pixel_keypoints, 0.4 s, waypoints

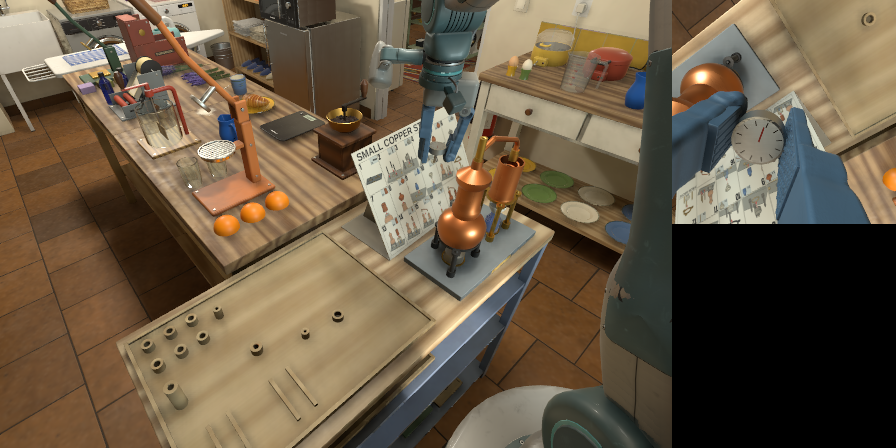R 173 -132 708, 1 75 66, -98 -11 14, 28. Base. Camera 738, -3 -75 -66

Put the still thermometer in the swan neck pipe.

R646245508637344510625343505 B500500500
